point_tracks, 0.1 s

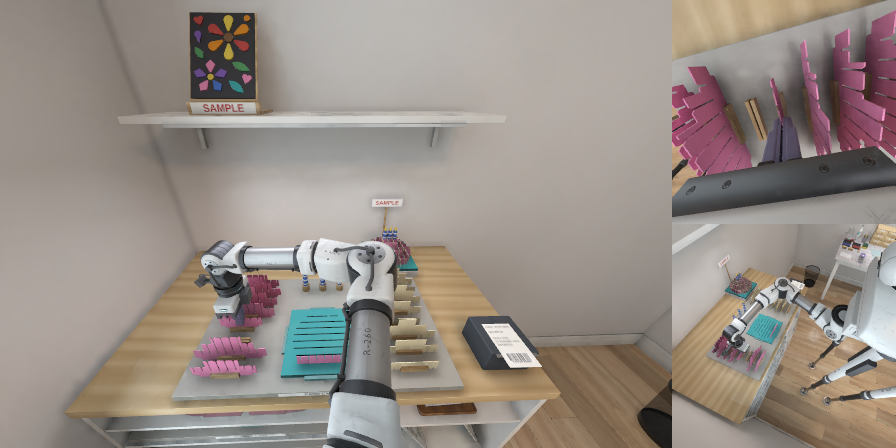R -275 275 645, 0 87 49, -3 -49 87, 1. Base. Camera 620, 0 -87 -49
0: (229.8, 288.1, 0.586)
1: (238.3, 321.7, 0.636)
2: (240.7, 315.5, 0.654)
base: (0.000, 0.000, 0.000)

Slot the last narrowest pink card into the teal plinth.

0: (235.2, 279.5, 0.575)
1: (243.5, 314.3, 0.625)
2: (245.7, 308.4, 0.643)
